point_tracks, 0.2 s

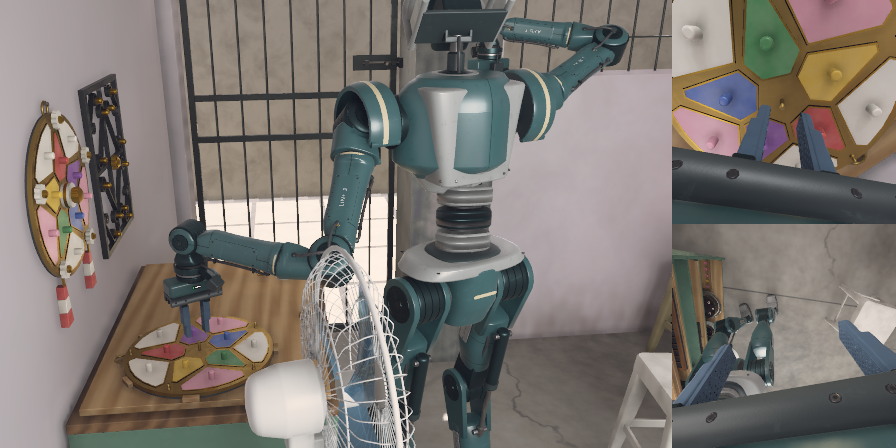R 418 -338 1772, 1 94 34, 89 -17 42, 110. L -297 222 1353, 1 94 34, -84 19 -51, 29. Base. Camera 753, -1 -94 -34
0: (487.8, 57.8, 1.730)
1: (466.0, 104.0, 1.744)
2: (503.0, 100.0, 1.799)
10: (190.9, 275.9, 1.312)
11: (184.5, 330.4, 1.340)
12: (206.5, 324.0, 1.365)
base: (0.000, 0.000, 0.000)

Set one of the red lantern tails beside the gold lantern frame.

0: (487.7, 57.8, 1.730)
1: (465.9, 104.0, 1.744)
2: (502.9, 100.0, 1.799)
10: (202.3, 263.4, 1.370)
11: (195.0, 315.8, 1.399)
12: (218.2, 309.9, 1.424)
